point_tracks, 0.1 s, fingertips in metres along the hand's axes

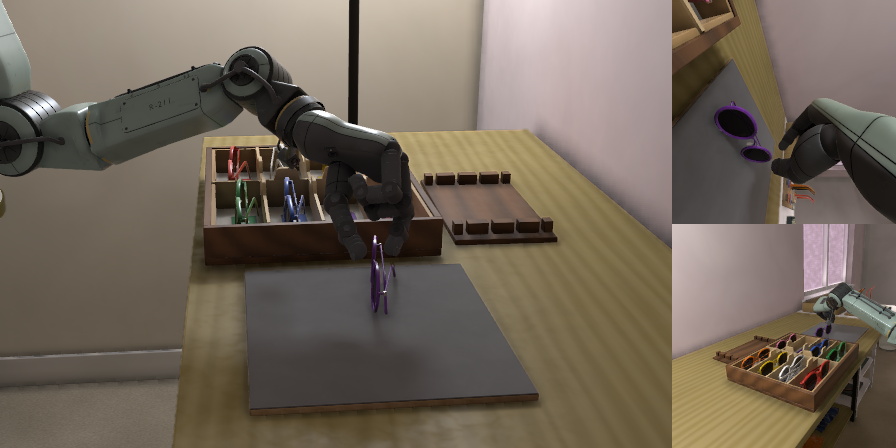R 43 20 1034, 7 89 -44, 98 -15 -16, 7, tips 20 37 149, 21 75 151, 8 52 90, -13 48 80. Base. Camera 467, 0 -94 -35
0: (364.6, 148.8, 1.087)
1: (361.6, 242.8, 1.036)
2: (385.5, 239.1, 1.032)
3 thumb: (0.020, 0.037, 0.149)
4 index: (0.021, 0.075, 0.151)
5 middle: (0.008, 0.052, 0.090)
6 ring: (-0.013, 0.048, 0.080)
base: (0.000, 0.000, 0.000)

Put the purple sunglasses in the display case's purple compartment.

0: (365.0, 149.0, 1.088)
1: (362.9, 243.0, 1.037)
2: (386.4, 239.3, 1.033)
5 middle: (0.007, 0.052, 0.090)
